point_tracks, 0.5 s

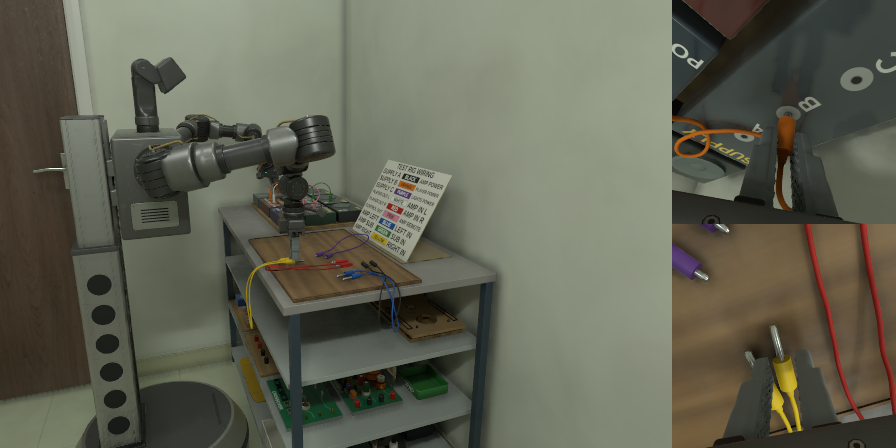R -125 93 1465, 0 97 25, 24 25 -94, 19. L -272 -172 2246, 28 72 63, -83 -14 54, 12. Base. Camera 501, 0 -97 -26
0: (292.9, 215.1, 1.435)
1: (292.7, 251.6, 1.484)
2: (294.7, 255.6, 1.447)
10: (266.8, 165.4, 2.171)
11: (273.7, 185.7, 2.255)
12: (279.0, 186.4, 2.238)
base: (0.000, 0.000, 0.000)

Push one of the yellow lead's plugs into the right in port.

0: (293.2, 220.2, 1.439)
1: (293.2, 256.5, 1.488)
2: (295.2, 260.5, 1.451)
10: (266.8, 169.5, 2.176)
11: (274.8, 189.8, 2.257)
12: (278.1, 190.2, 2.246)
